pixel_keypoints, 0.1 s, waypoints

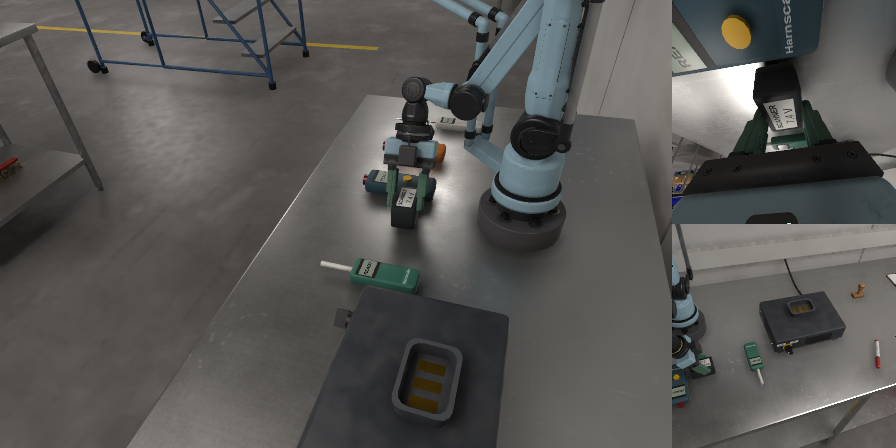R 138 -45 944, -6 96 28, 95 15 -28, 48. Camera 1491, -7 -76 -65

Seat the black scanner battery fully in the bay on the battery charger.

R575373497554461496583467500
